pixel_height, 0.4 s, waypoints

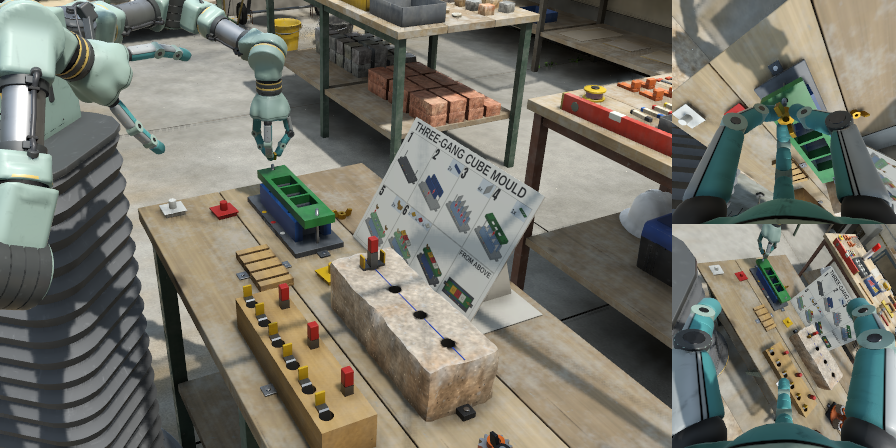R -279 364 1042, 38 58 72, 89 -2 -45, 142, tips 0 -82 147, 71 41 147, -71 41 147. L -151 700 1610, 0 100 0, 90 0 44, 13, tips 0 15 146, 10 -7 146, -13 -8 147. Base. Camera 831, 0 49 87, 100 0 0

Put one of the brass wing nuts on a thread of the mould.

R147096466500500500500 L271152126499500499496t499478488i477512484m525520480 B500500500
